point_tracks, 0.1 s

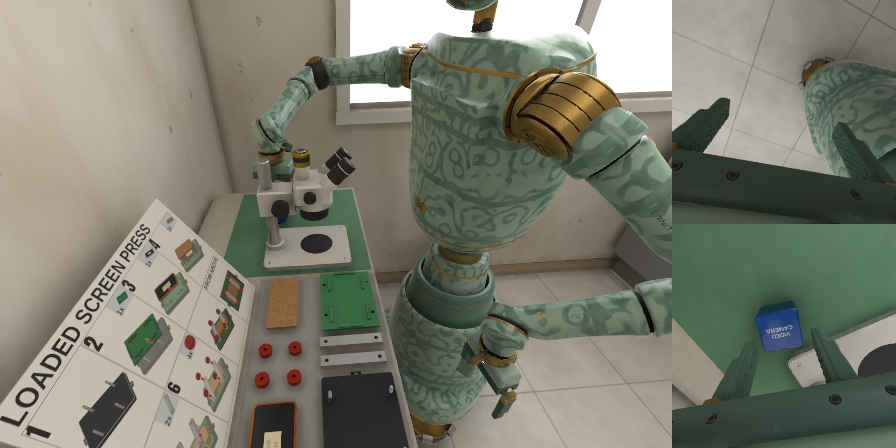R -177 -77 984, 2 82 57, 98 8 -15, 57. L 323 361 726, 2 82 57, -25 -55 80, 110. Base. Camera 1340, -2 -82 -57
0: (271.3, 160.6, 0.916)
1: (264.3, 196.7, 0.990)
2: (288.8, 198.5, 0.978)
10: (493.5, 352.7, 0.658)
11: (463.1, 359.0, 0.778)
12: (498.6, 414.3, 0.674)
base: (0.000, 0.000, 0.000)

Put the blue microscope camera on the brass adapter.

0: (271.3, 166.7, 0.928)
1: (260.5, 201.5, 1.004)
2: (292.4, 204.2, 0.988)
